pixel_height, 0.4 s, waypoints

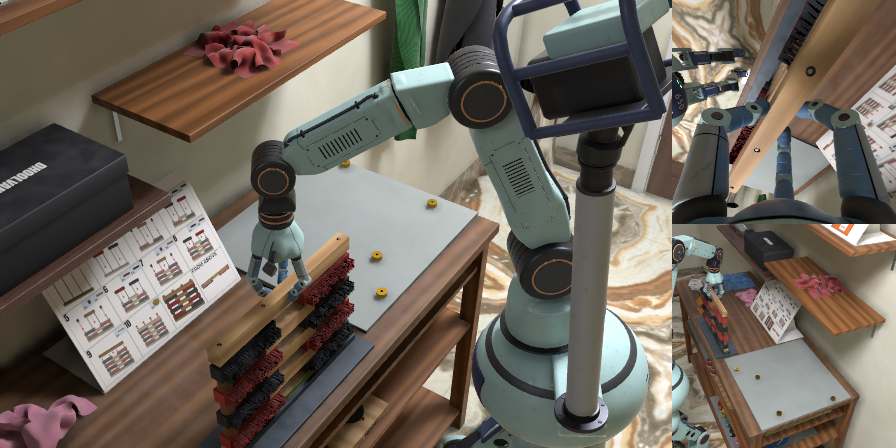R -107 1000 1101, 0 100 -4, -82 2 57, 30, tips 0 -27 146, 19 11 145, -18 11 145. Base. Camera 1289, 0 61 79, 100 1 0

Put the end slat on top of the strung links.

R280292278500500500485t500510497i500494499m500494499 B500500500
